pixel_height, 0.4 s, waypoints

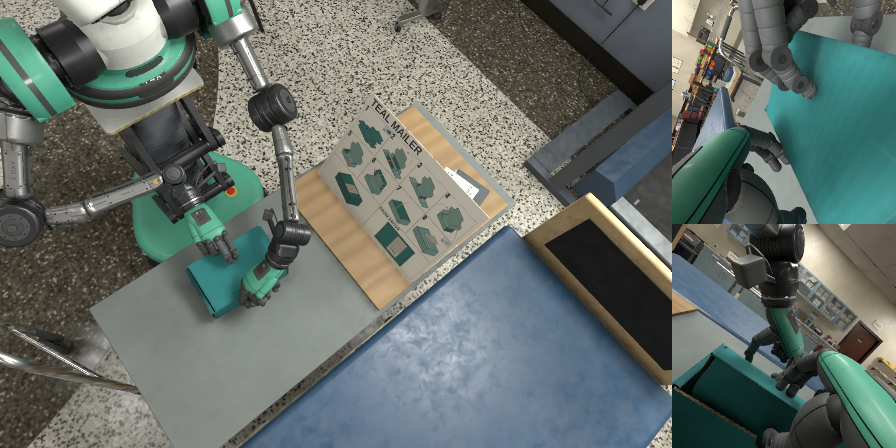R -150 1049 337, 31 85 -43, 49 -52 -70, 43, tips 15 18 124, 24 75 125, 6 75 125, -10 41 60, -21 40 54. L -56 1082 239, 16 94 -28, 87 0 50, 49, tips 15 -15 124, 24 -79 125, 6 -79 125, -10 -40 66, -21 -39 60. Base. Camera 1141, 11 92 37, 99 -12 0

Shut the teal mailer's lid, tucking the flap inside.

R225249087506500505504t500499500i500502500m500502500r500500501l500500501 L262293059500500500501t500500500i501499500m501499500r500500499l500500500 B500500500
